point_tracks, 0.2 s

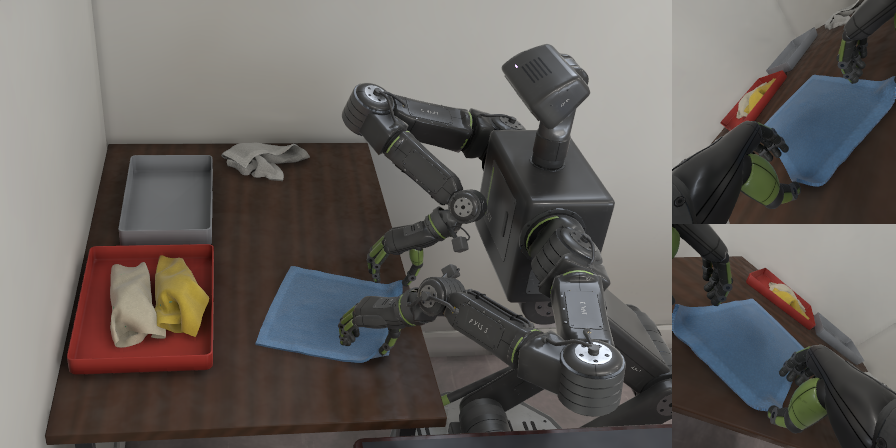R 116 112 1783, -22 81 55, -98 -18 -11, 45, tips 15 17 124, 21 77 125, 4 77 125, -13 78 122, -27 80 109. L 62 219 1617, -18 76 62, 85 43 -29, 46, tips 15 -17 125, 21 -77 125, 4 -77 125, -13 -78 122, -28 -80 110. Base. Camera 1935, 6 -83 -56
0: (406.2, 230.4, 1.717)
1: (406.4, 279.8, 1.787)
2: (375.7, 274.2, 1.779)
3: (0.015, 0.017, 0.124)
4: (0.021, 0.077, 0.125)
5: (0.004, 0.077, 0.125)
6: (-0.013, 0.078, 0.122)
7: (-0.027, 0.080, 0.109)
10: (381.6, 294.3, 1.543)
11: (383.4, 348.1, 1.608)
12: (353.1, 331.6, 1.627)
13: (0.015, -0.017, 0.125)
14: (0.021, -0.077, 0.125)
15: (0.004, -0.077, 0.125)
16: (-0.013, -0.078, 0.122)
17: (-0.028, -0.080, 0.110)
base: (0.000, 0.000, 0.000)

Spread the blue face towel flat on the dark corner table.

0: (405.9, 225.1, 1.711)
1: (409.3, 275.4, 1.780)
2: (374.0, 269.4, 1.772)
3: (0.015, 0.011, 0.124)
4: (0.021, 0.081, 0.125)
5: (0.004, 0.081, 0.125)
6: (-0.013, 0.082, 0.122)
7: (-0.027, 0.084, 0.109)
10: (381.0, 289.0, 1.536)
11: (386.3, 344.1, 1.600)
12: (351.6, 326.1, 1.621)
13: (0.015, -0.013, 0.125)
14: (0.021, -0.081, 0.125)
15: (0.004, -0.081, 0.125)
16: (-0.013, -0.082, 0.122)
17: (-0.028, -0.084, 0.110)
